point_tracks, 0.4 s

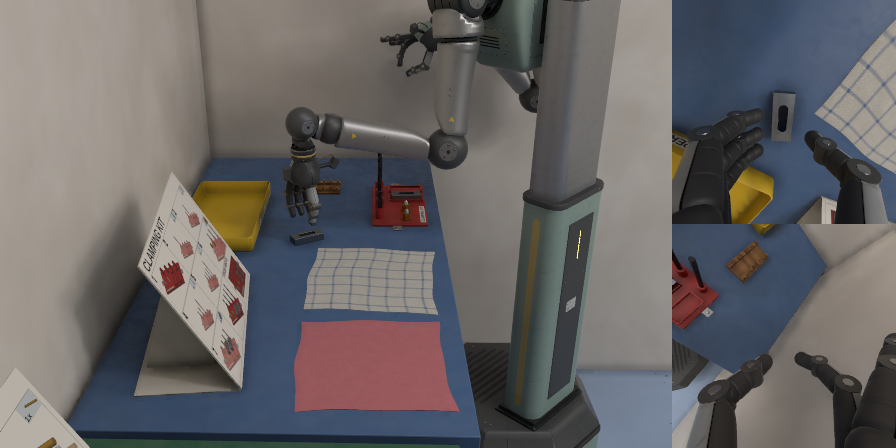R 203 -458 2197, -57 67 47, -56 -74 39, 24, tips 0 -22 145, 23 103 129, 0 20 147, -23 100 131. L -73 -25 1866, 3 90 44, 45 38 -81, 46, tips 0 33 145, 23 -31 147, 0 -31 147, -23 -31 147. Base. Camera 1699, -2 -90 -43
0: (430.8, 32.4, 2.140)
1: (409.4, 70.2, 2.188)
2: (400.4, 60.2, 2.205)
3: (0.000, -0.022, 0.145)
4: (0.023, 0.103, 0.129)
5: (0.000, 0.020, 0.147)
6: (-0.023, 0.100, 0.131)
10: (303.0, 167.6, 1.814)
11: (311.1, 217.8, 1.840)
12: (300.0, 208.0, 1.893)
13: (0.000, 0.033, 0.145)
14: (0.023, -0.031, 0.147)
15: (0.000, -0.031, 0.147)
16: (-0.023, -0.031, 0.147)
base: (0.000, 0.000, 0.000)

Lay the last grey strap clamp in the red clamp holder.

0: (430.8, 32.4, 2.140)
1: (409.5, 70.3, 2.188)
2: (400.4, 60.2, 2.205)
5: (0.000, 0.019, 0.147)
6: (-0.023, 0.104, 0.128)
10: (302.5, 180.5, 1.832)
11: (310.1, 230.2, 1.857)
12: (299.1, 220.3, 1.910)
14: (0.023, -0.030, 0.147)
15: (0.000, -0.030, 0.147)
